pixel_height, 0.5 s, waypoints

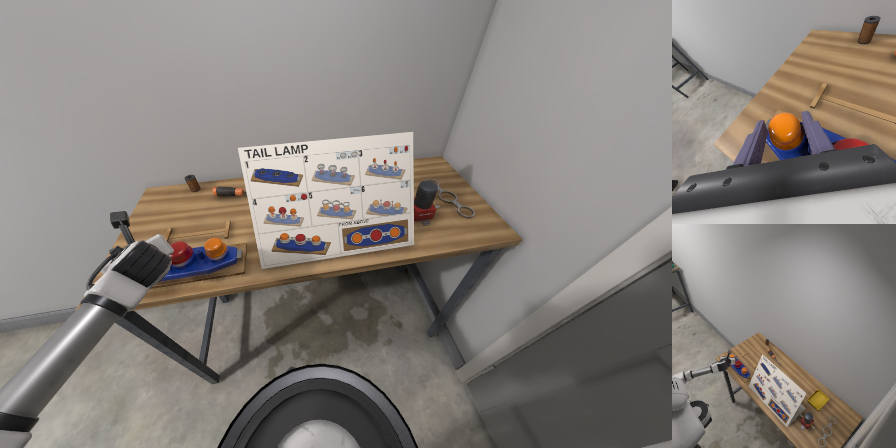R -466 457 350, -65 55 52, 63 1 78, 49. Base. Camera 534, 0 71 70, 100 0 0

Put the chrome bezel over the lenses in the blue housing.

R155234135499507499500 B500500500
